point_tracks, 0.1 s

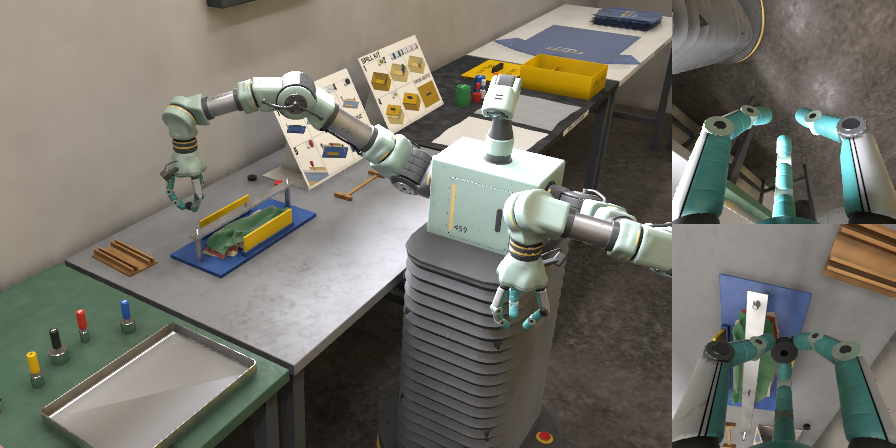R -371 -51 1880, 0 89 46, -60 -36 71, 24, tips 0 -19 146, 18 10 146, -18 10 146. L 353 187 1445, 0 88 47, 83 26 -50, 31, tips 0 23 147, 20 -12 147, -21 -12 146. Base. Camera 1822, 0 -88 -48
0: (185.6, 159.5, 1.825)
1: (193.9, 206.2, 1.864)
2: (186.0, 200.2, 1.896)
3: (0.000, -0.019, 0.146)
4: (0.018, 0.010, 0.146)
5: (-0.018, 0.010, 0.146)
10: (522.1, 266.2, 1.389)
11: (527.3, 322.7, 1.433)
12: (502.6, 314.1, 1.458)
13: (0.000, 0.023, 0.147)
14: (0.020, -0.012, 0.147)
15: (-0.021, -0.012, 0.146)
base: (0.000, 0.000, 0.000)

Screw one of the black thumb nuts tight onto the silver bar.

0: (190.7, 167.0, 1.784)
1: (197.9, 213.5, 1.829)
2: (192.2, 209.4, 1.849)
3: (0.000, -0.013, 0.143)
4: (0.008, 0.005, 0.141)
5: (-0.008, 0.004, 0.141)
10: (522.2, 266.6, 1.388)
11: (527.5, 323.1, 1.432)
12: (502.6, 314.4, 1.458)
15: (-0.021, -0.012, 0.147)
